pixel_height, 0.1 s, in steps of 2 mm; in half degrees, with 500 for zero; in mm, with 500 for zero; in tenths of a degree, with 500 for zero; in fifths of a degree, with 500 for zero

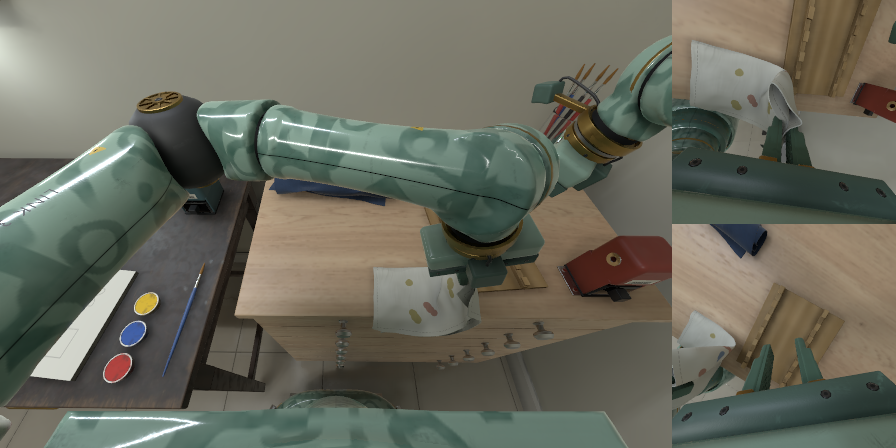R 297 318 287, -19 97 17, 71 1 71, 30. L 192 338 147, 34 94 1, 94 -34 1, 7. Base. Head 0 55. Camera 1281, 0 82 57, 100 0 0

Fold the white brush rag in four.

R509193481 L470276467500502501498 B500500500
